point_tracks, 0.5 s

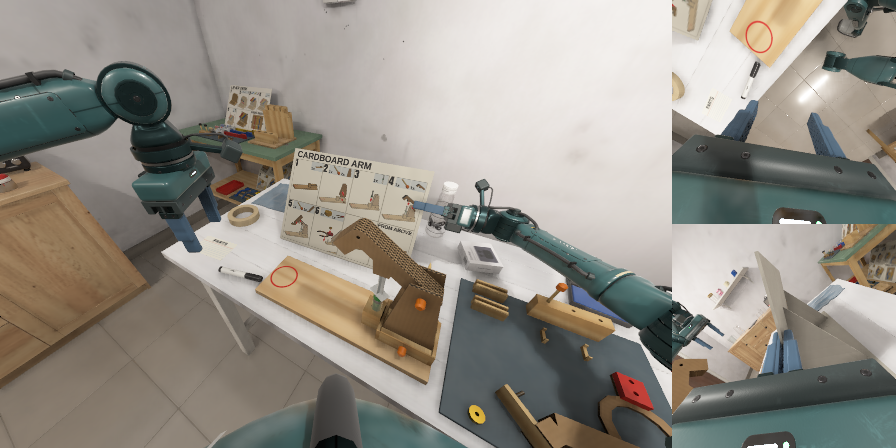R 219 -50 597, -91 -26 33, 36 -9 93, 3. L -232 10 394, 1 78 63, 1 63 -78, 70. Base. Head 0 38. Camera 514, 0 -79 -62
0: (466.8, 215.6, 0.557)
1: (417.1, 204.3, 0.586)
2: (417.3, 204.2, 0.607)
10: (171.3, 164.0, 0.319)
11: (190.4, 246.5, 0.359)
12: (213.7, 213.3, 0.429)
base: (0.000, 0.000, 0.000)
head: (0.001, 0.664)

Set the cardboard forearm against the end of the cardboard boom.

0: (468.5, 219.8, 0.543)
1: (417.6, 207.4, 0.575)
2: (417.9, 207.3, 0.593)
10: (171.2, 164.0, 0.319)
11: (190.4, 246.6, 0.359)
12: (213.7, 213.3, 0.429)
